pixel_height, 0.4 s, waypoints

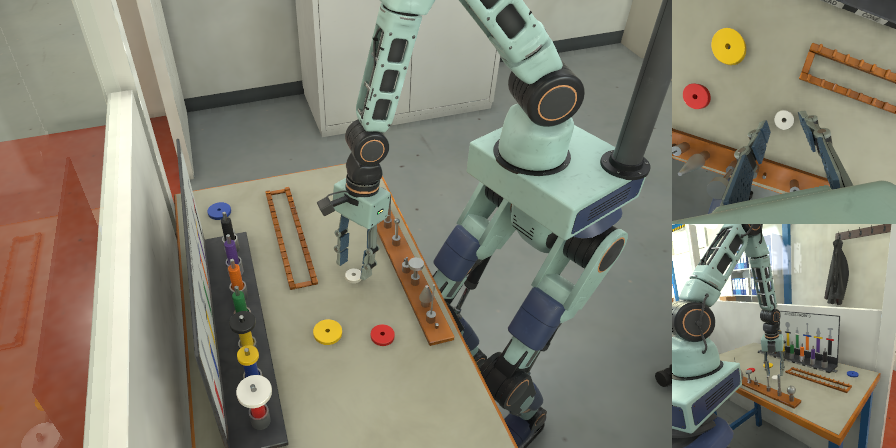R 1 902 882, -10 99 -10, -74 -1 67, 53. Base. Camera 946, -3 67 74, 100 4 0

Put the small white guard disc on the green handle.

R354264034499500499495 B500500500
